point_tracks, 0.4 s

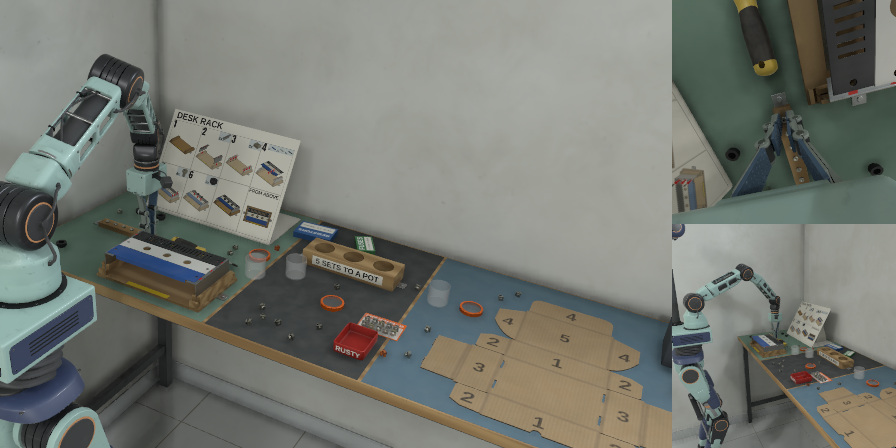R -506 14 1924, -9 89 45, -42 38 -83, 10. Base. Camera 962, 9 -89 -45
0: (146.5, 187.6, 1.870)
1: (151.3, 226.0, 1.936)
2: (144.3, 230.2, 1.912)
base: (0.000, 0.000, 0.000)

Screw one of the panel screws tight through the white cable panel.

0: (146.1, 175.9, 1.853)
1: (150.3, 215.3, 1.918)
2: (144.7, 218.8, 1.897)
